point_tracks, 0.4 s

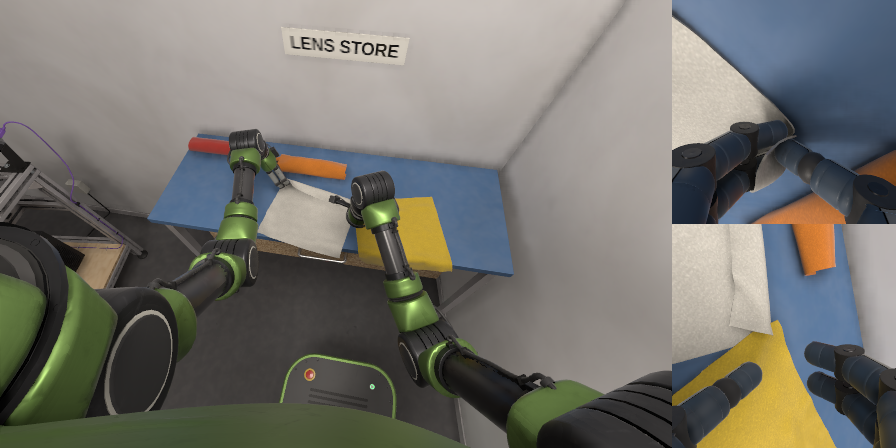R 67 -63 848, 4 -25 97, 30 -92 -25, 29, tips 0 -24 145, 12 22 146, -12 23 147. L -179 -147 983, 37 53 76, -31 -70 64, 0, tips 0 2 142, 12 -7 146, -12 -7 146. Base. Camera 1630, 0 -51 -86
0: (359.1, 209.9, 0.732)
1: (354.7, 209.4, 0.854)
2: (359.9, 194.0, 0.842)
3: (0.000, -0.024, 0.145)
4: (0.012, 0.022, 0.146)
5: (-0.012, 0.023, 0.147)
10: (263.7, 155.9, 0.891)
11: (282.6, 178.8, 0.989)
12: (283.7, 182.3, 0.976)
13: (0.000, 0.002, 0.142)
14: (0.012, -0.007, 0.146)
15: (-0.012, -0.007, 0.146)
base: (0.000, 0.000, 0.000)

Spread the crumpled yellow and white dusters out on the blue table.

0: (321.8, 213.5, 0.759)
1: (327.1, 213.1, 0.881)
2: (329.1, 197.8, 0.869)
3: (0.000, -0.023, 0.145)
13: (0.000, -0.007, 0.137)
14: (0.012, 0.005, 0.140)
15: (-0.012, 0.005, 0.140)
